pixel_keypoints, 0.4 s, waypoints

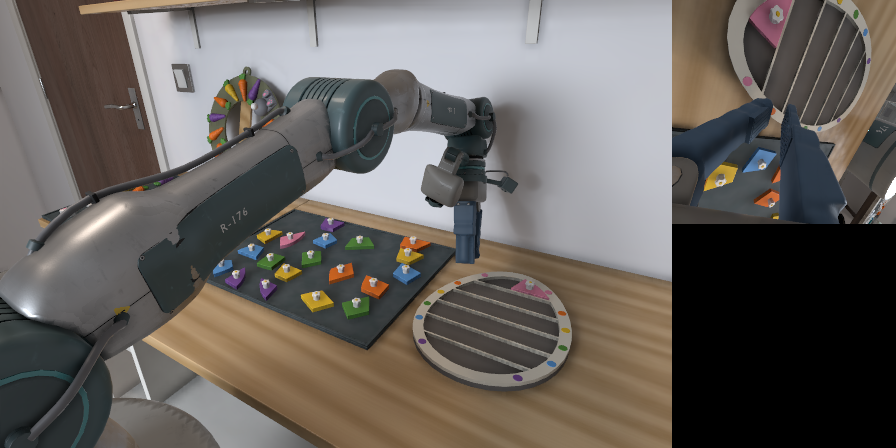R 236 60 826, -1 100 0, -50 -1 -87, 16. Base. Camera 496, -7 -90 -43

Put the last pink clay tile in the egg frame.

R579438552570530558559528576 B500500500
